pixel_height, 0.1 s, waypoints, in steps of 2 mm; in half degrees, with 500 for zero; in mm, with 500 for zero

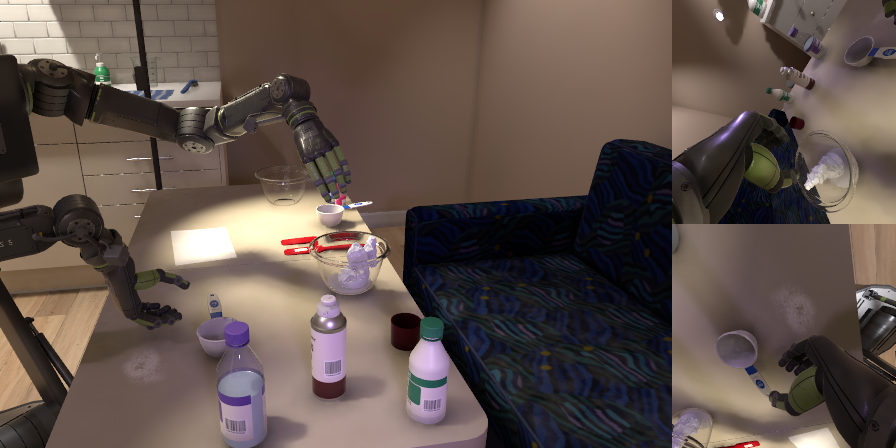R -277 477 846, 68 43 59, -32 90 -29, 40, tips 15 19 124, 21 74 126, 4 74 126, -13 74 122, -28 76 110. L -17 340 1036, 39 92 -4, -13 9 99, 44, tips 15 -17 124, 21 -76 125, 4 -76 126, -13 -77 121, -28 -78 109. Camera 1292, 0 37 93, 100 0 0

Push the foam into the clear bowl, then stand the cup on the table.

R163275433496500505501t500500500i500500500m500500500r500499500l500499500 L327189476500500500499t500500500i500500500m500500500l500501500
